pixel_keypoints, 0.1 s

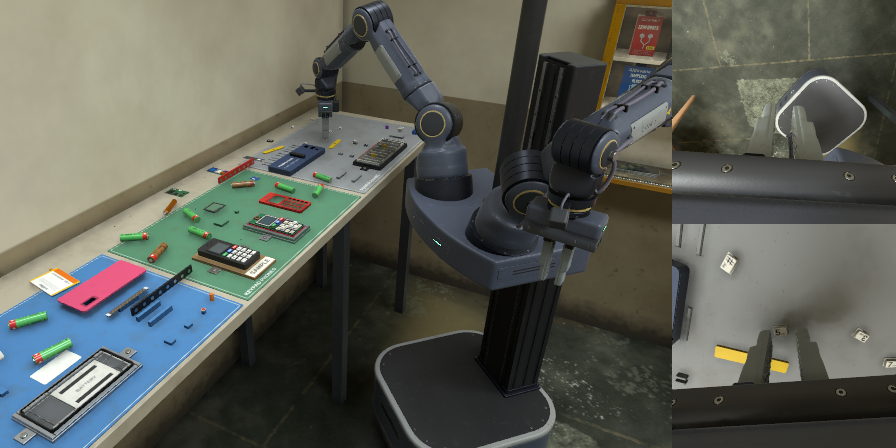R -36 -317 1899, -1 87 49, 1 -49 87, 23. L 356 82 902, -1 87 49, -80 -30 52, 15. Base. Camera 1535, 1 -87 -49

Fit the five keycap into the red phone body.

R489312499 L729477500 B500500500
